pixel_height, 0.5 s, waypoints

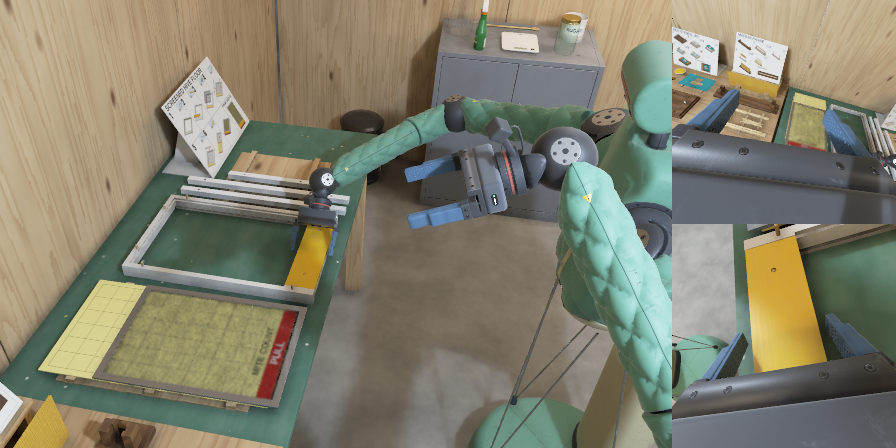R -50 1204 1397, -15 67 -73, -98 0 20, 102. L 124 526 733, -94 35 4, 6 3 100, 110. Base. Camera 1244, 1 62 78, 100 -2 0

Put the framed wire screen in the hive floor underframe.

R312237083500503500500 L414195718500500500483 B500500500
